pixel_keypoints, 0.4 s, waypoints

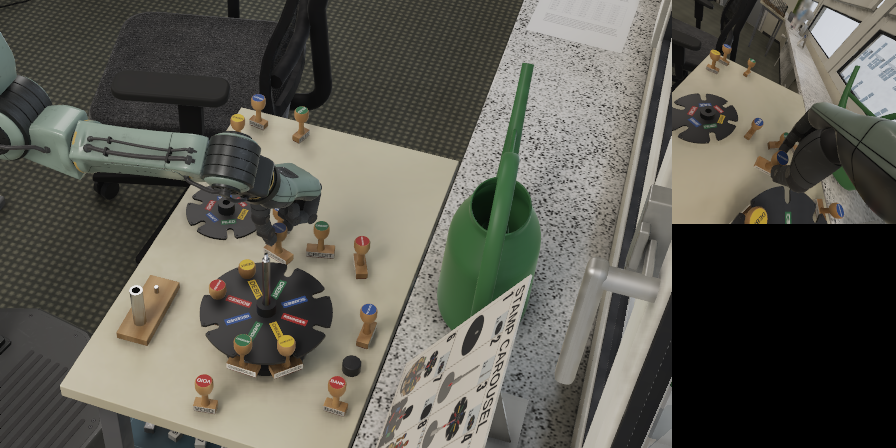R -88 7 1684, -5 71 70, 66 -51 56, 11, tips 20 35 148, 21 75 150, 8 54 79, -13 50 70. Camera 2032, 4 -71 -70

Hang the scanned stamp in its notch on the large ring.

R496456482487543486499537480t501509498i501492498m500500497r500502497
